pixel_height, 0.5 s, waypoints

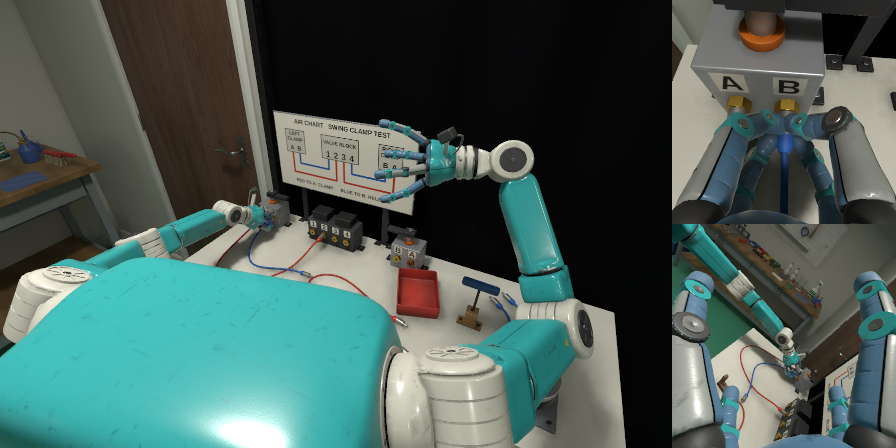R 85 270 609, -97 7 23, 23 14 96, 126, tips 0 -73 123, 72 0 123, 0 72 123, -72 0 123. L -269 667 1048, 39 58 72, 80 -60 5, 9, tips 0 8 119, 5 0 120, 0 -15 120, -18 0 121. Base. Camera 719, -2 55 83, 100 4 0

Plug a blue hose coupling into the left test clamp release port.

R385162449500500500500 L265216068499500500550t500528504i531500503m500478503r481500503 B499500501
